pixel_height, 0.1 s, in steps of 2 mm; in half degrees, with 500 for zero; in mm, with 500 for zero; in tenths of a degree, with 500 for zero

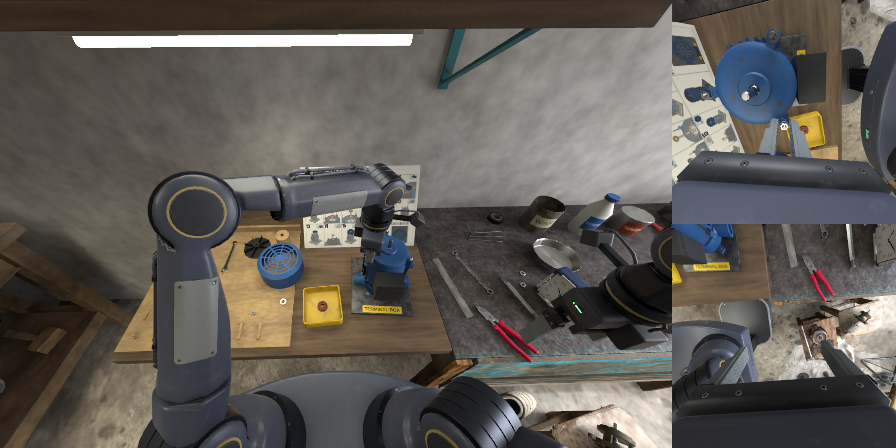R 373 404 133, 0 100 0, 100 0 3, 104. L 89 500 364, 0 100 0, -24 0 -97, 16. Base. Camera 1575, 0 73 69, 100 0 0

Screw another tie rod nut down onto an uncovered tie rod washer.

R562333586 L369254537500445500500 B500500500
